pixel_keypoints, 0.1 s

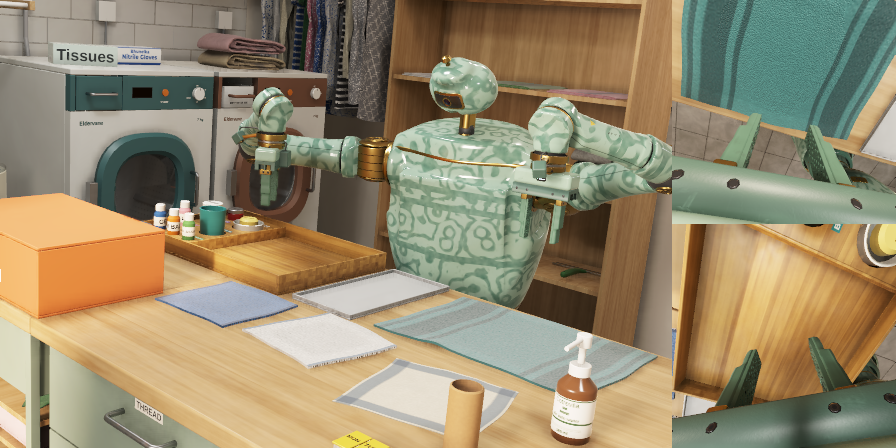R -156 -61 1980, -6 97 23, 16 -22 96, 54. L 381 18 1594, -8 97 22, -79 -19 58, 50. Base. Camera 545, 8 -97 -22

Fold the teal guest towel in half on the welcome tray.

R441387476436470476440461477 L711422502686511503720522502 B500500500
